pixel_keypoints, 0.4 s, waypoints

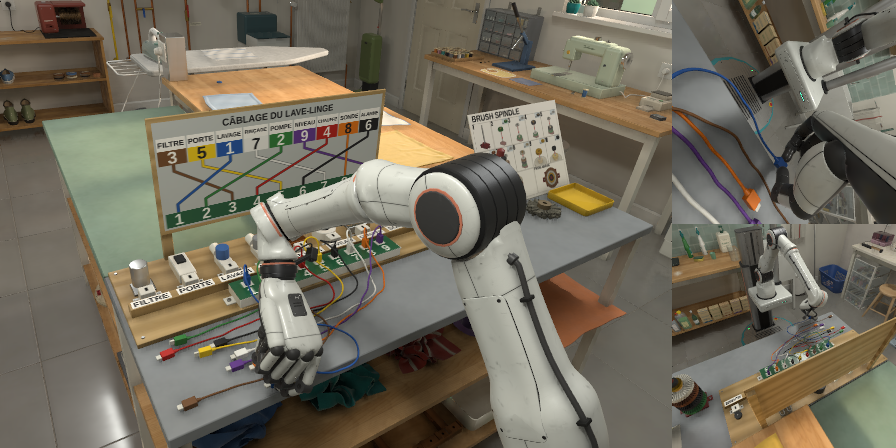R -117 286 887, -44 86 27, 64 51 -57, 2, tips 25 50 154, 26 82 156, 9 64 89, -14 60 80, -31 59 72. Base. Camera 727, 6 -86 -51

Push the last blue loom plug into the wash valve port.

R465644516445735493452741502t501506497i501495498m500499500r500500500l501499500 B500500500
